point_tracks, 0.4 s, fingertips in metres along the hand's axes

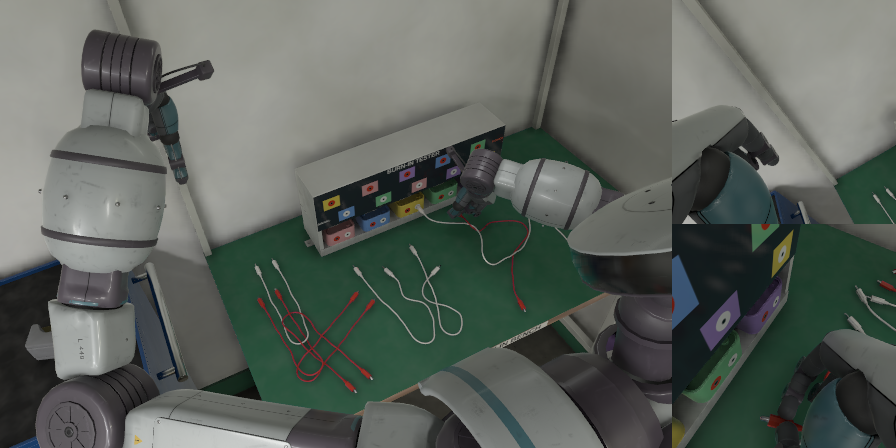R 334 -22 1544, -40 60 70, 80 -14 58, 0, tips 24 45 133, 30 69 136, 9 56 79. L -280 -126 952, 8 68 72, 43 63 -64, 84, tips 22 14 152, 22 -126 154, 8 -55 93. Base. Camera 1190, -8 -68 -73
0: (482.8, 186.7, 1.460)
1: (454.8, 215.5, 1.538)
2: (459.8, 214.5, 1.550)
3 thumb: (0.024, 0.045, 0.133)
4 index: (0.030, 0.069, 0.136)
5 middle: (0.009, 0.056, 0.079)
10: (145.2, 86.9, 0.865)
11: (176.1, 165.5, 0.919)
12: (161.1, 131.8, 0.986)
13 thumb: (0.022, 0.014, 0.152)
14 index: (0.022, -0.126, 0.154)
15 middle: (0.008, -0.055, 0.093)
base: (0.000, 0.000, 0.000)

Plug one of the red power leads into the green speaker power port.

0: (479.5, 187.6, 1.482)
1: (451.2, 213.6, 1.564)
2: (456.7, 213.3, 1.574)
3 thumb: (0.026, 0.062, 0.124)
4 index: (0.030, 0.052, 0.126)
5 middle: (0.009, 0.056, 0.078)
10: (145.2, 86.8, 0.865)
11: (176.1, 165.5, 0.918)
12: (161.2, 131.8, 0.985)
14 index: (0.022, -0.130, 0.153)
15 middle: (0.008, -0.054, 0.093)
